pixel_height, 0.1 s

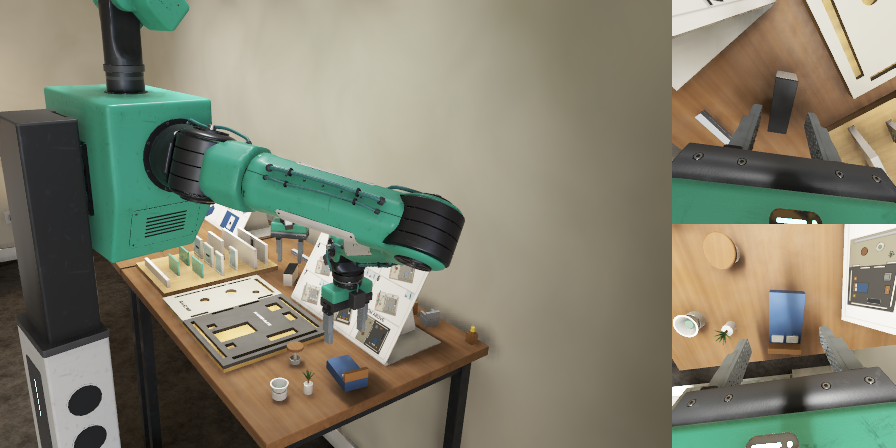R 42 643 1101, 0 100 1, 79 0 61, 82. L -121 679 1597, 0 100 -1, -99 0 15, 52. Base. Camera 757, 1 33 94, 100 -3 0

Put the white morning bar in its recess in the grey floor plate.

R344343088500517500500 L289257078 B500500500
